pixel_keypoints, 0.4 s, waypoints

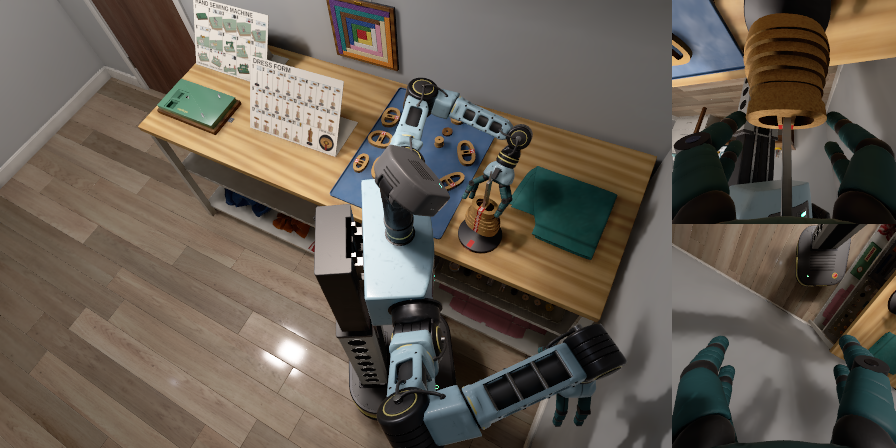R 427 305 930, 16 50 85, 0 -86 51, 112, tips 19 -66 131, 19 66 131, -19 66 131, -19 -66 131. L 448 -63 1479, -33 84 43, 74 52 -44, 82, tips 19 51 131, 19 -47 131, -19 -56 132, -19 55 131. Base. Camera 1504, -16 -50 -85

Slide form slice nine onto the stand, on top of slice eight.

R738714500 L678372514681436511646418509t499503500i500493500m500503500r500499500 B500500500
